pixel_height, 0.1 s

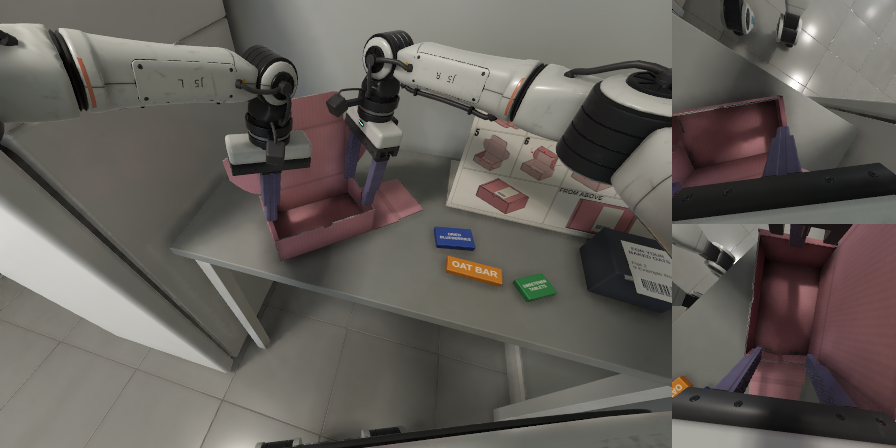R 49 416 455, -12 99 -3, -39 -2 92, 81. L -131 413 372, -16 99 -7, -91 -17 -38, 0. Base. Head -6 50. Camera 493, 0 77 64, 100 0 0

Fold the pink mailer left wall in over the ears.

R358189067498500499501 L270216068500500500500 B500500500 E500500
